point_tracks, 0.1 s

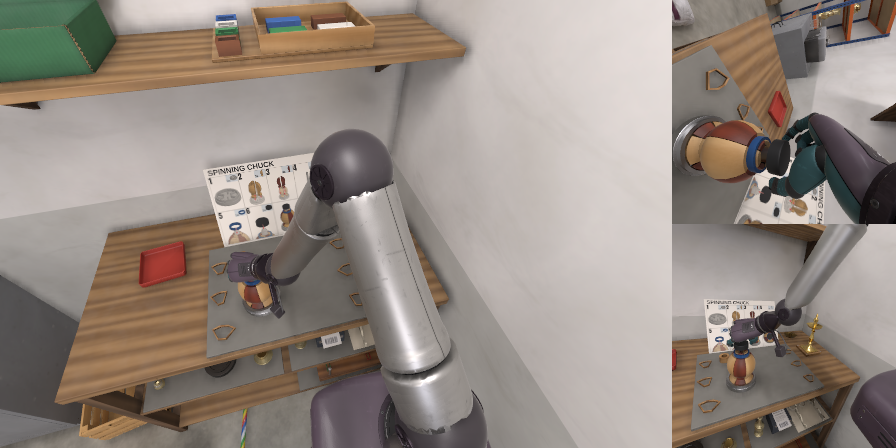R -247 128 826, -11 2 99, -99 12 -11, 39, tips 11 9 124, 16 80 125, 6 45 63, -10 43 56, -22 42 50. Camera 912, 0 -66 -75
0: (238.7, 274.9, 0.707)
1: (258.6, 266.6, 0.829)
2: (237.3, 269.5, 0.823)
3: (0.011, 0.009, 0.124)
4: (0.016, 0.080, 0.125)
5: (0.006, 0.045, 0.063)
6: (-0.010, 0.043, 0.056)
7: (-0.022, 0.042, 0.050)

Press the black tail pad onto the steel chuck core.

0: (237.6, 272.7, 0.699)
1: (260.4, 264.4, 0.823)
2: (233.6, 267.9, 0.815)
3: (0.014, 0.000, 0.124)
4: (0.016, 0.093, 0.125)
5: (0.006, 0.045, 0.070)
6: (-0.010, 0.041, 0.060)
7: (-0.021, 0.040, 0.056)
